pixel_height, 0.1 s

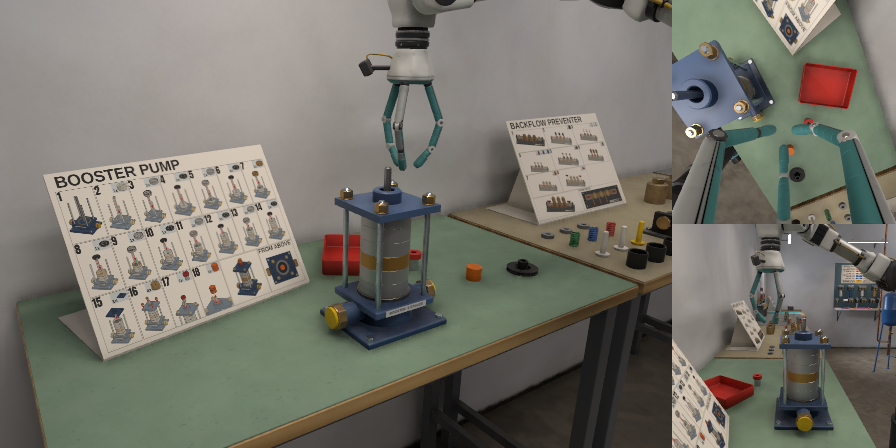R 133 204 1014, 0 100 0, 40 0 92, 28, tips 0 -20 200, 17 10 199, -18 10 199. Camera 458, 0 31 95, 100 -1 0

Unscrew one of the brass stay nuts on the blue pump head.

R398155274500503500501t500500500i500500500m500500500
